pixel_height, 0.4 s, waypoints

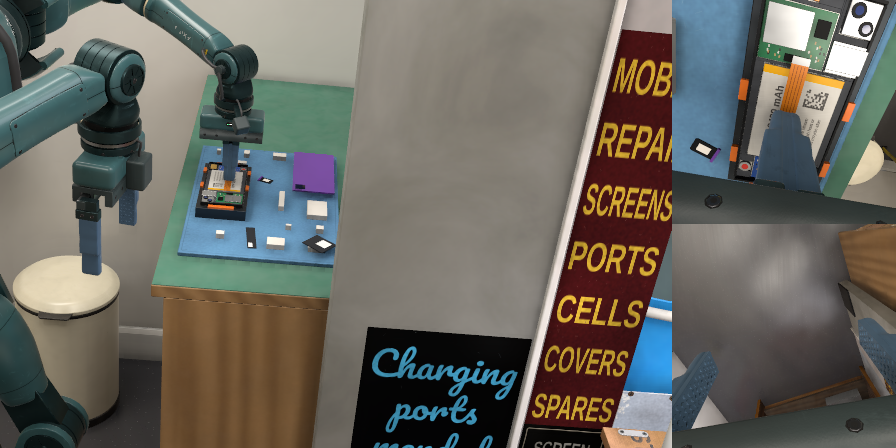R -204 618 1033, 0 100 0, 16 0 99, 110. L -110 829 1654, 0 100 1, -100 0 -1, 0. Base. Camera 880, 5 48 87, 99 -10 0

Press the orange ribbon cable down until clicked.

L228174047 B500500500
